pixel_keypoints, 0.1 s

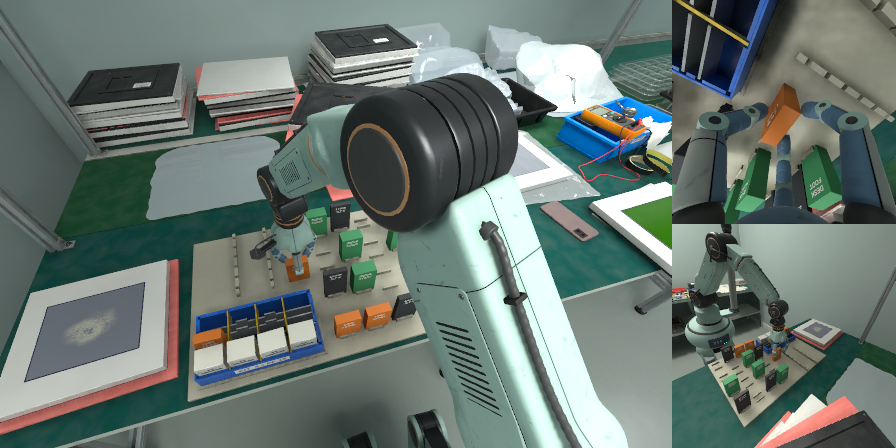R -96 89 733, -1 66 75, -27 -72 64, 44, tips 0 -29 147, 27 15 147, -26 15 147. Base. Camera 1437, 0 -66 -75

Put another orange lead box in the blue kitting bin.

R454505500462568504457540496t500506500i495497500m505498500 B500500500
